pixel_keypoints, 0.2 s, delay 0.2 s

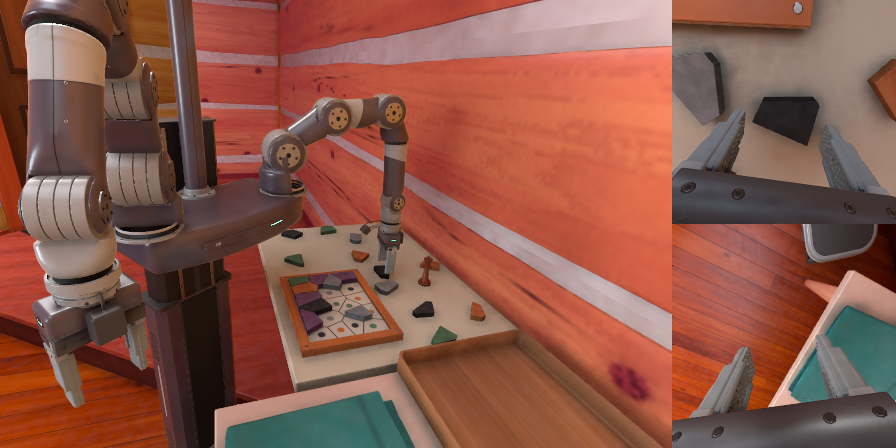R -288 189 455, -6 92 38, 60 -27 75, 65. L 167 132 1214, -5 93 37, -16 -38 91, 78. Base. Camera 614, 5 -92 -38

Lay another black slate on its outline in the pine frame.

R254601500234753500306694500 L551516506 B500500500
